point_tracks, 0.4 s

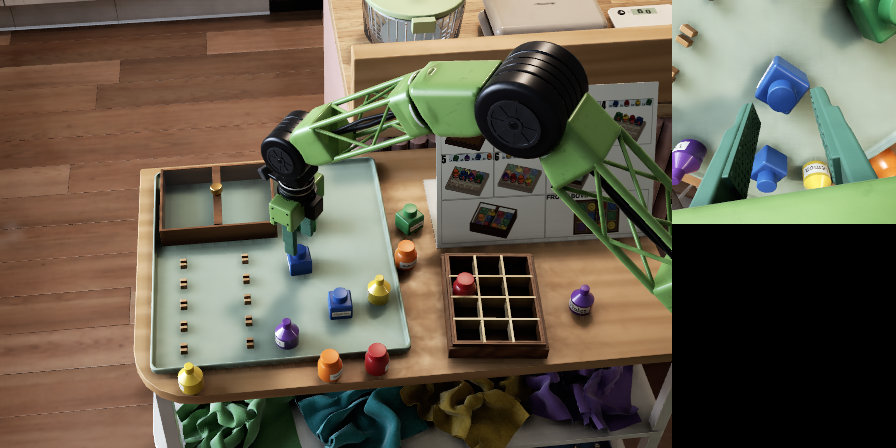R -68 34 1855, 0 69 72, 51 -62 60, 45. Base. Camera 1436, 0 -69 -72
0: (296.2, 195.3, 1.768)
1: (288.8, 252.8, 1.835)
2: (307.4, 230.4, 1.874)
base: (0.000, 0.000, 0.000)

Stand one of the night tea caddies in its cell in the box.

0: (296.6, 207.6, 1.786)
1: (289.3, 264.1, 1.853)
2: (307.7, 241.7, 1.892)
